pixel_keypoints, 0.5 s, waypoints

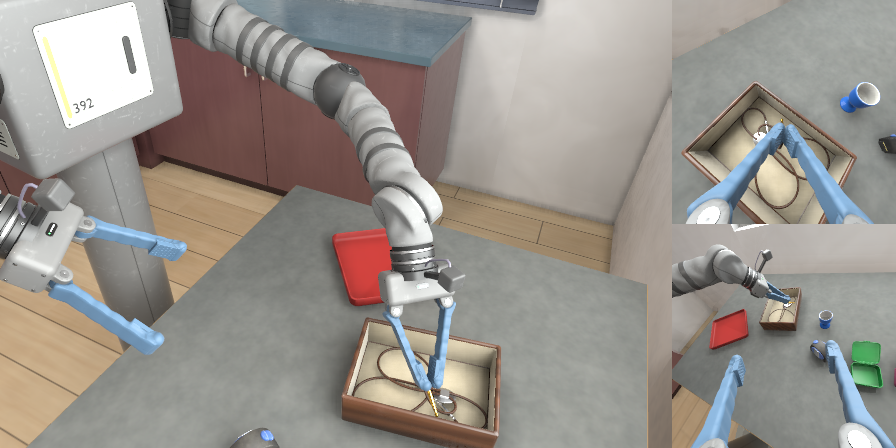R -209 82 609, 76 45 47, 3 69 -72, 124. L 133 223 727, 13 99 5, -97 14 -20, 0. Camera 692, 1 -80 -60

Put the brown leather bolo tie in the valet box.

L572618564574734564586731563
